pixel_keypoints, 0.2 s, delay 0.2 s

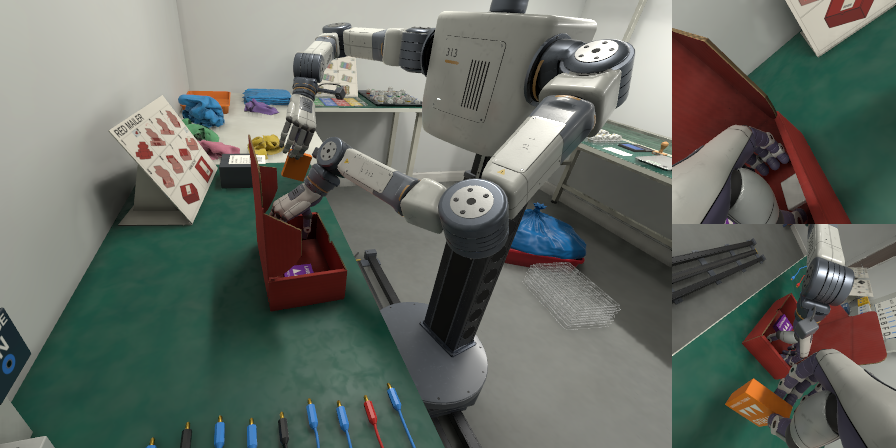R -109 -192 909, -40 80 44, 27 56 -78, 13, tips 16 33 124, 22 61 125, 4 61 126, -13 55 122, -28 57 109. L -110 27 818, -6 85 52, 95 -10 28, 54, tips 15 -12 124, 21 -81 125, 4 -82 125, -13 -82 121, -27 -83 109. Base. Camera 496, 6 -85 -52

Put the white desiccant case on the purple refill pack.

R475327500457389494459394506t502520493i499487496m501492497r500500500l500500500 L453463517466526515440531517t500500500i500500500m500500500r500500500l500500500 B500500500
